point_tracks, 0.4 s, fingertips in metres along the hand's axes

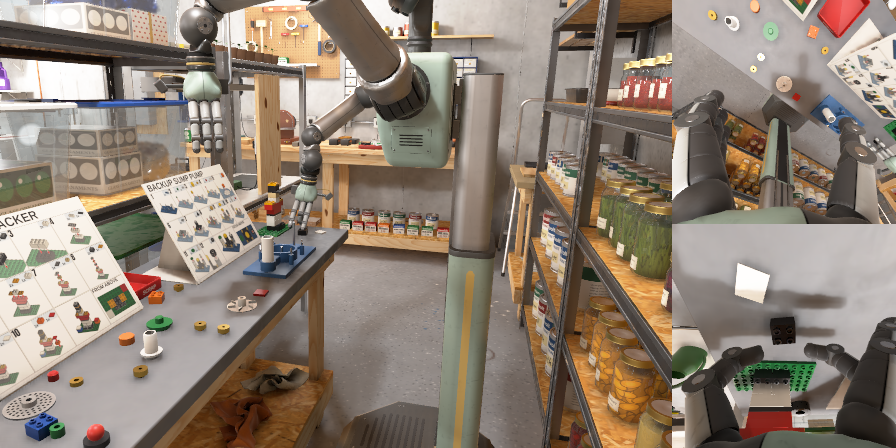R -121 -4 1830, -15 96 25, -16 23 -96, 42, tips 0 -31 129, 23 101 131, 0 29 130, -23 102 129. L -283 -179 1092, -1 97 26, -30 -25 92, 126, tips 0 76 145, 23 -74 147, 0 -74 147, -23 -74 147. Base. Camera 502, 1 -97 -25
0: (306.3, 189.9, 1.800)
1: (303.7, 220.0, 1.860)
2: (299.8, 223.9, 1.800)
3 thumb: (0.000, -0.031, 0.129)
4 index: (0.023, 0.101, 0.131)
5 middle: (0.000, 0.029, 0.130)
6 ring: (-0.023, 0.102, 0.129)
10: (201.2, 83.5, 1.061)
11: (202.5, 137.7, 1.159)
12: (207.0, 144.2, 1.025)
13 thumb: (0.000, 0.076, 0.145)
14 index: (0.023, -0.074, 0.147)
15 middle: (0.000, -0.074, 0.147)
16 ring: (-0.023, -0.074, 0.147)
base: (0.000, 0.000, 0.000)

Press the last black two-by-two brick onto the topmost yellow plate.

0: (306.3, 191.7, 1.801)
1: (303.6, 221.8, 1.861)
2: (299.9, 225.7, 1.801)
4 index: (0.023, 0.103, 0.129)
5 middle: (0.000, 0.029, 0.131)
6 ring: (-0.023, 0.102, 0.130)
10: (201.1, 83.5, 1.062)
11: (202.4, 137.8, 1.160)
12: (206.9, 144.2, 1.025)
